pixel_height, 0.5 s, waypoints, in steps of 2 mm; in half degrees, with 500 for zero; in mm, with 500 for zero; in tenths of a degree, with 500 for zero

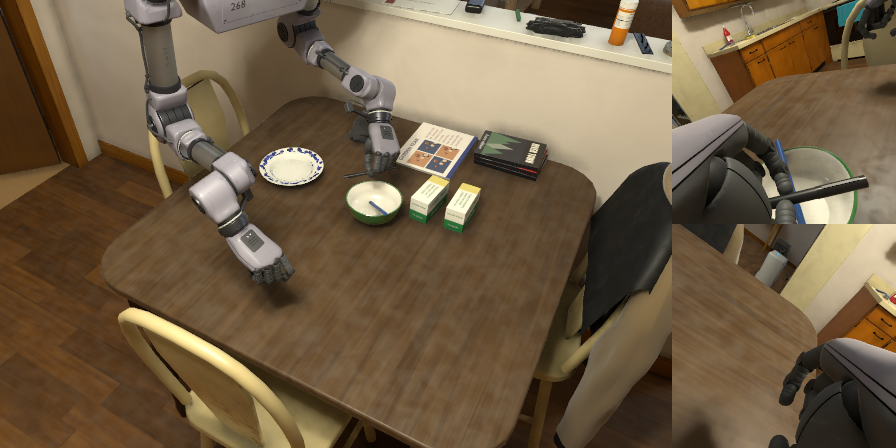R -142 885 817, 6 100 -1, 82 -5 -57, 15, tips 16 26 109, 23 67 110, 5 43 74, -11 40 66, -27 37 59. L 87 899 1198, -23 95 -21, -34 12 93, 0, tips 17 -34 107, 21 -52 110, 5 -45 62, -12 -43 56, -28 -40 51. Base. Camera 1752, 0 67 75, 100 0 0

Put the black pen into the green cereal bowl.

R270277433500500500501t500500500i500500500m500500500r500500500l500500500 L378185424495529484501t502489494i500509495m500500500r500500500l500500500 B500500500
